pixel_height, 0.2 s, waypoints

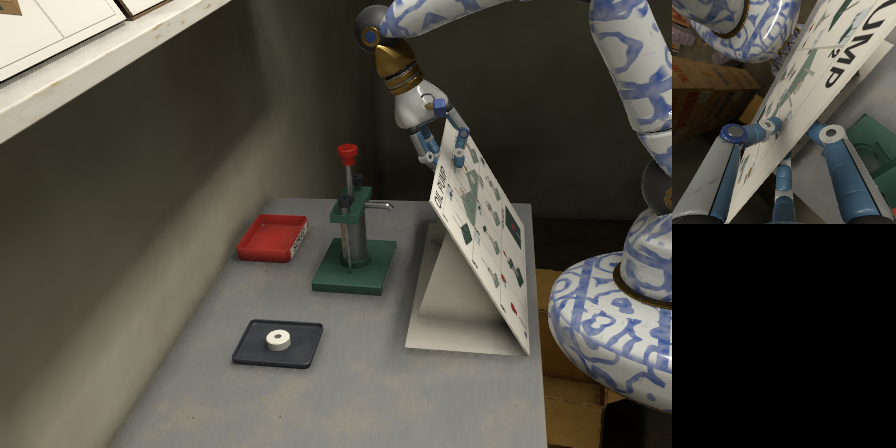R 155 484 1107, 44 89 -9, -88 45 17, 15, tips 0 -11 147, 10 7 147, -20 12 146. Base. Camera 721, -4 47 88, 100 8 0

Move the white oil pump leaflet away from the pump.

R449162237500500500493t500505500i495497499m500500500 B500500500
